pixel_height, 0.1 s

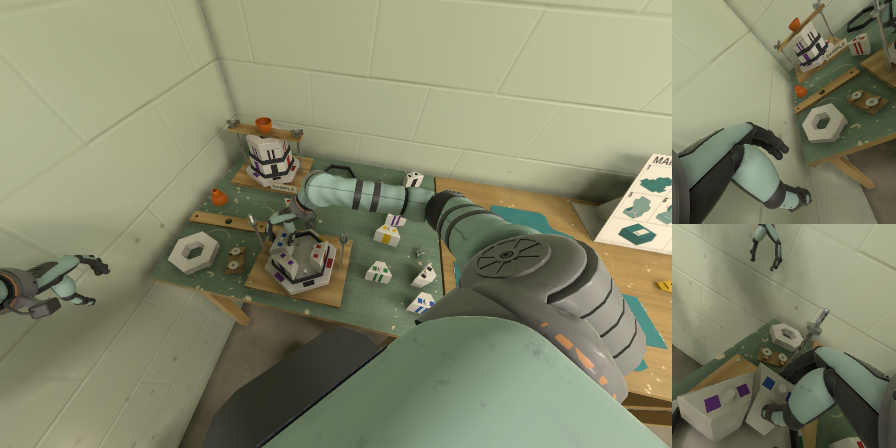R -132 534 337, -7 95 -31, -98 0 21, 31, tips 13 16 104, 18 59 105, 3 60 105. L -466 451 171, 0 100 0, 22 0 -98, 50, tips 13 -8 105, 17 -71 106, 4 -71 105. Base. Head -33 50. Camera 643, 3 80 60, 100 -4 0

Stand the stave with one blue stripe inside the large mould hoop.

R281242100500500500485t503525492i499484496m500492498 L095284192500500500501t500501500i500500500m500500500 B500500500
